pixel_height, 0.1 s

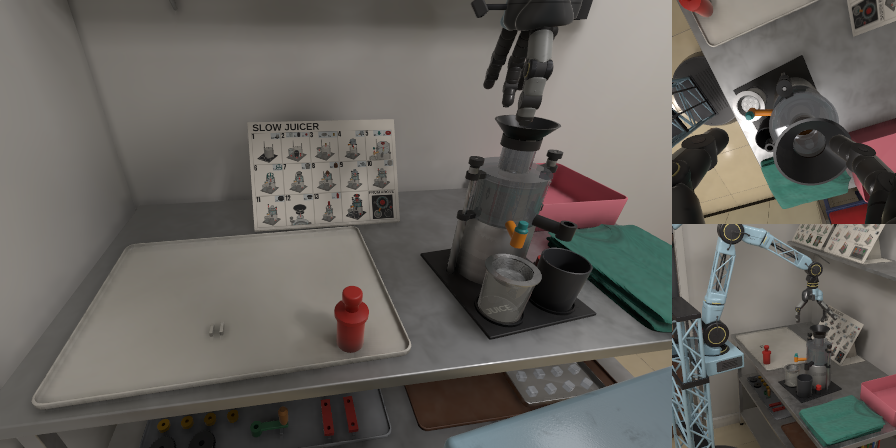R 313 108 606, 1 100 0, 24 0 97, 110, tips 0 -73 176, 30 124 157, 0 61 178, -30 125 157. Camera 500, 1 51 86, 100 -1 0

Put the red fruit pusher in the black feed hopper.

R494109384499500500482t500509500i500501499m500489500r500500500
